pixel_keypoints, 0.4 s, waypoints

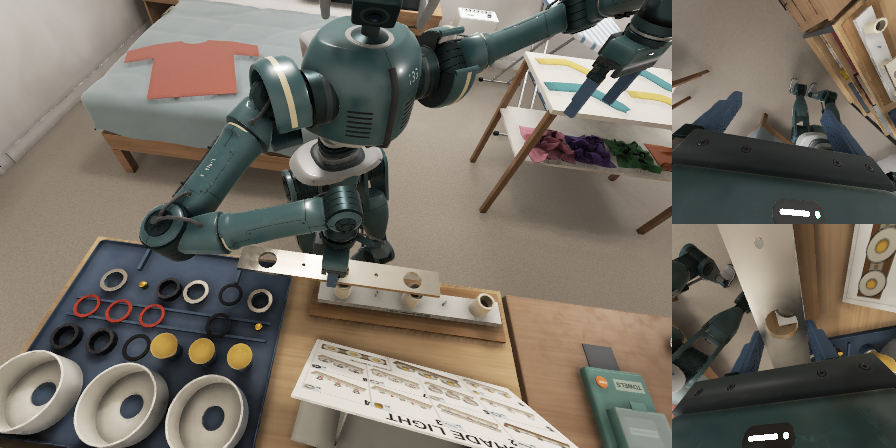R -5 97 693, -8 58 81, -11 80 -59, 58. L 507 -239 628, -7 58 81, -89 34 -31, 110. Base. Camera 736, 7 -58 -81

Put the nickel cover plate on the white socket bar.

R581502547565529535566567545 L805224501732330500773308501
